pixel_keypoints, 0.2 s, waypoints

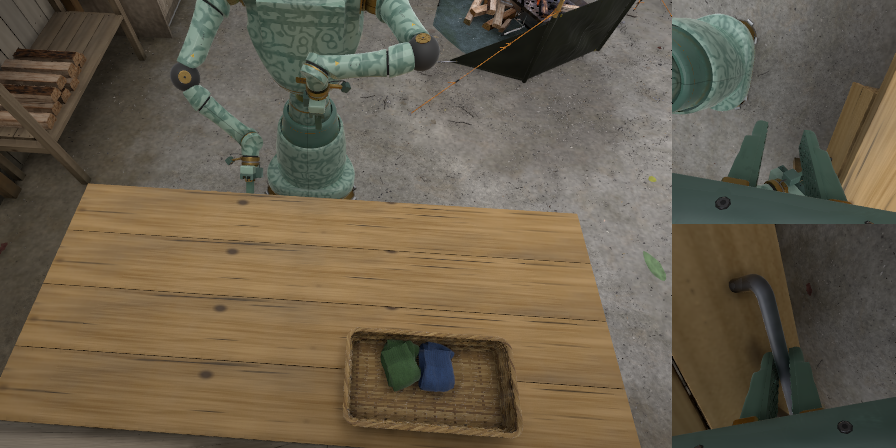R -321 -99 1429, -5 97 22, 2 -22 98, 12. L -55 -336 1246, -1 45 89, -6 89 -45, 31. Base. Camera 1900, 1 -48 -88

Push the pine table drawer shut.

R414413497413462499415461491 L481304500 B500500500
